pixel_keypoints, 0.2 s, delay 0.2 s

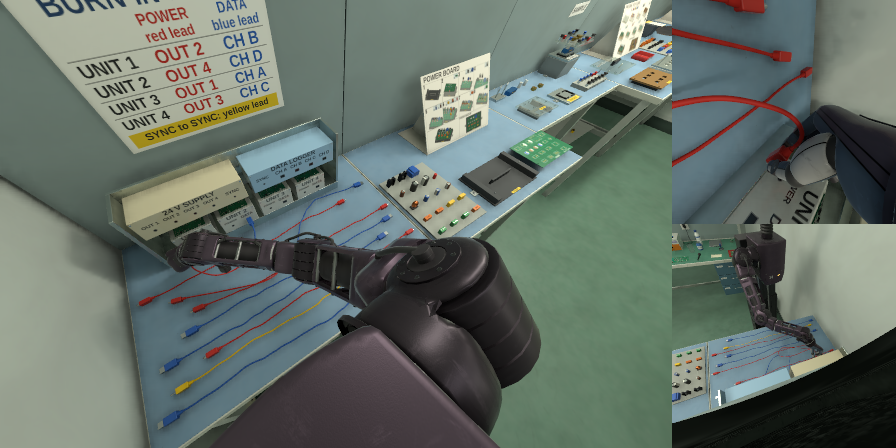R -415 88 676, -25 -19 95, -80 59 -9, 0, tips 15 32 104, 13 53 105, 6 38 53, -8 37 47, -18 35 43. Base. Head -45 55. Camera 1525, 0 -57 -82

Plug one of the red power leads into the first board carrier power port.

R348570515364545511357551509t501514495i502485494m500500500r500500500l500500500 B500500500 E500500
